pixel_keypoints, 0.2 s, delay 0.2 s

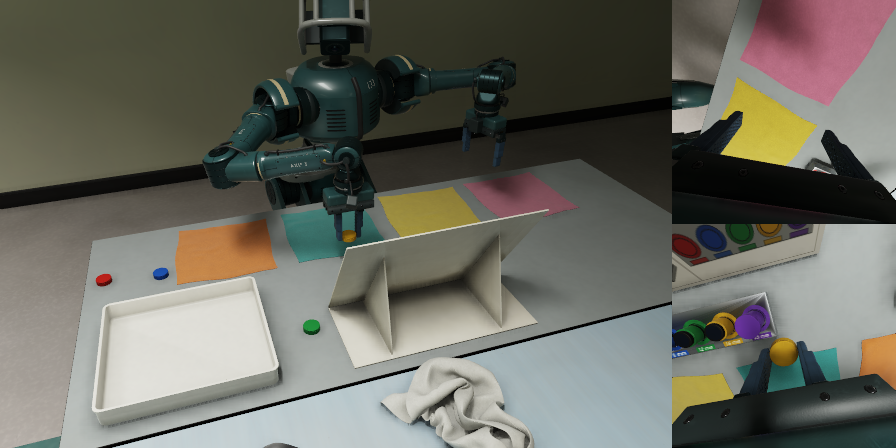R 30 22 1277, 2 85 53, -96 17 -24, 36. L 411 -197 1508, 2 85 53, 52 44 -73, 110. Base. Camera 807, -2 -85 -53

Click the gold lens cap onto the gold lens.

R548446495551511492543513498 L648334500 B500500500
